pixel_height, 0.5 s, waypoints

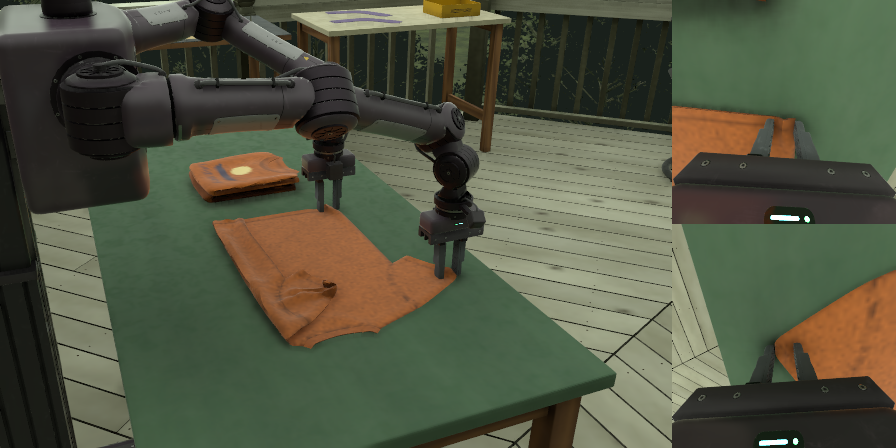R 212 650 1152, 0 100 0, -92 0 -39, 26. L -16 650 1449, -1 100 0, 92 1 39, 27. Base. Camera 664, 0 43 90, 100 0 0

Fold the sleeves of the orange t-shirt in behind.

R445270012500500500491 L326205012500500500491 B500500500
